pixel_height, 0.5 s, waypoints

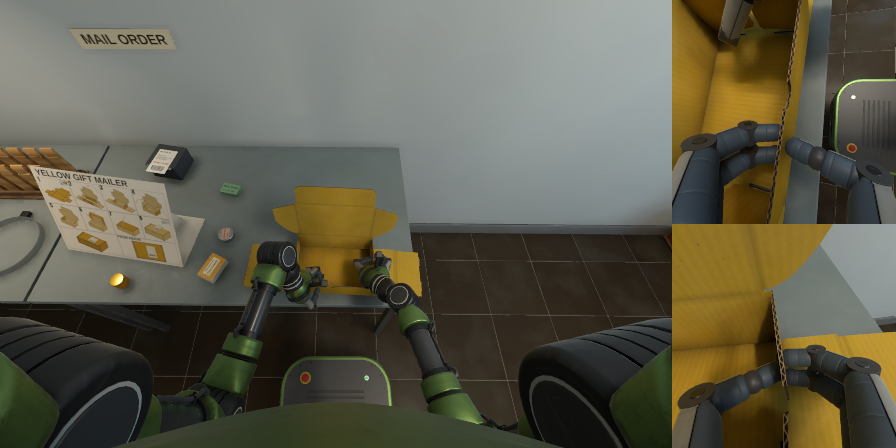R 120 890 385, 7 61 79, 100 -1 -8, 0, tips 0 -8 127, 12 6 129, -12 6 131. L -51 870 278, 41 87 26, 0 28 -96, 2, tips 0 10 127, 12 -10 130, -12 -9 130. Base. Head 0 60. Camera 924, 0 87 50, 100 0 0

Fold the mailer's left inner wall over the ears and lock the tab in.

R370258028504500501500t500516488i500487492m500484489 L307278107498459488526t500514503i500487501m500486501
